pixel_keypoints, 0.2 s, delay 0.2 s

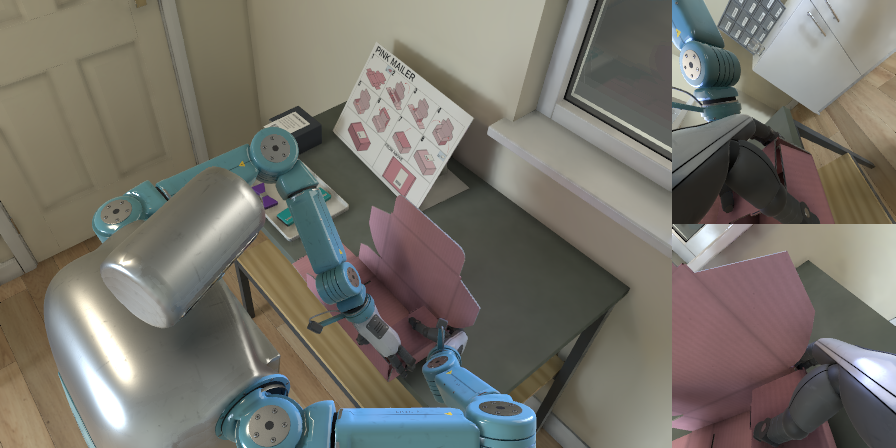R 203 215 1291, -46 -33 83, 85 12 51, 70, tips 16 5 125, 21 87 125, 4 92 125. L 98 278 1253, 10 54 83, -79 -46 40, 96, tips 14 9 123, 21 -103 125, 4 -104 125. Base. Camera 1173, 0 -67 -74

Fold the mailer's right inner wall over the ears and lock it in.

R626687500574645499608647501t499500500i500500500m500499500 L542659503522670502567713504t500499500i500500500m500500500 B500500500
